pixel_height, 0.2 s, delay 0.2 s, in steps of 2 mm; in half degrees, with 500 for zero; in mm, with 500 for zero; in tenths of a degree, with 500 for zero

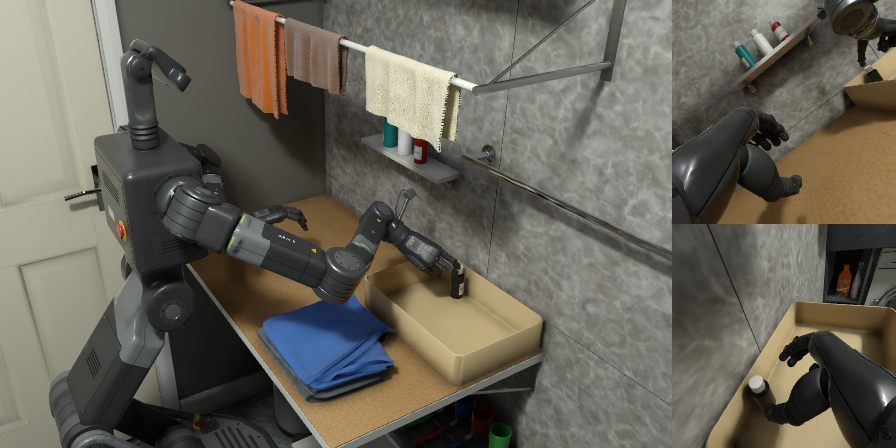R 276 878 1453, 57 72 40, 57 0 -82, 62, tips 15 9 125, 24 85 125, 6 85 125, -10 40 66, -21 40 59. L -124 880 1615, 62 74 25, -69 67 -27, 50, tips 15 -14 124, 21 -79 125, 4 -80 125, -13 -80 122, -27 -82 109. Base. Camera 1806, 0 46 89, 100 1 0

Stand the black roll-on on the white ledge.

R447267453t499500500i500500500m500500500r499500500l500500500 L294234463500500500501t501501500i500499500m500500500l500500500 B500500500
